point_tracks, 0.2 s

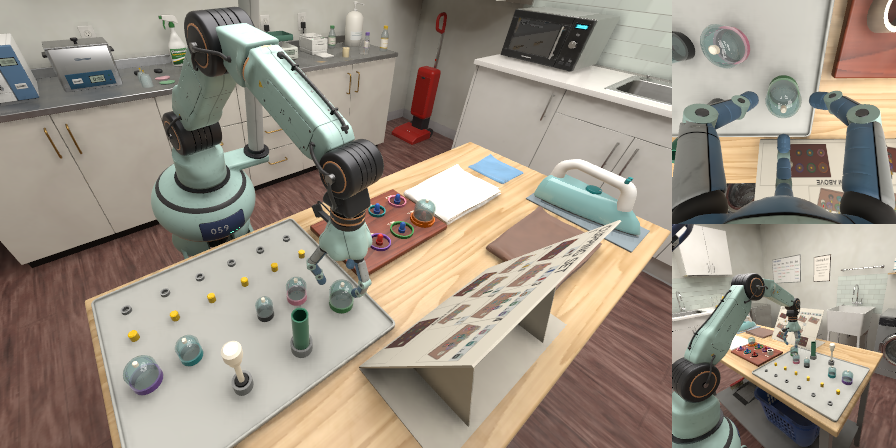R 14 107 640, -4 76 65, 99 -5 11, 65, tips 0 -41 147, 35 21 146, -35 20 146. Base. Camera 588, 4 -76 -65
0: (345.3, 232.3, 0.562)
1: (320.7, 277.7, 0.635)
2: (362.6, 274.9, 0.645)
3: (0.000, -0.041, 0.147)
4: (0.035, 0.021, 0.146)
5: (-0.035, 0.020, 0.146)
base: (0.000, 0.000, 0.000)

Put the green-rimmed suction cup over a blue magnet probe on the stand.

0: (344.5, 242.1, 0.576)
1: (320.4, 285.4, 0.649)
2: (361.7, 282.5, 0.659)
5: (-0.036, 0.020, 0.146)
